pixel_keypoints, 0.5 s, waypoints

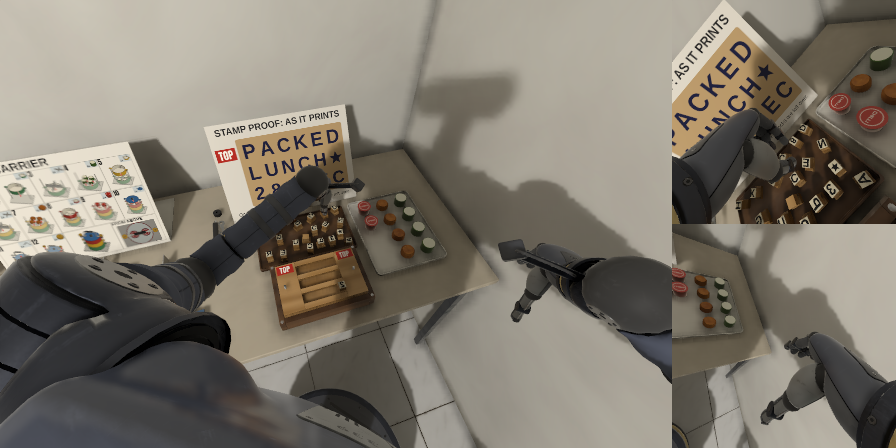R 328 109 482, 0 61 79, 49 -69 53, 96, tips 15 -12 123, 21 106 124, 4 106 125, -13 107 122, -28 104 102. L -33 -52 810, 2 62 79, -1 79 -62, 11, tips 15 -28 124, 16 -66 125, 7 -43 74, -10 -40 66, -21 -39 60. Base. Head 29 52. Camera 709, 0 -61 -79

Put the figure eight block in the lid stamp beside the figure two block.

R729536501679633500688554501 L485426574489475566483463567t500500500i500500500m500500500r500500500l500500499 B500500500
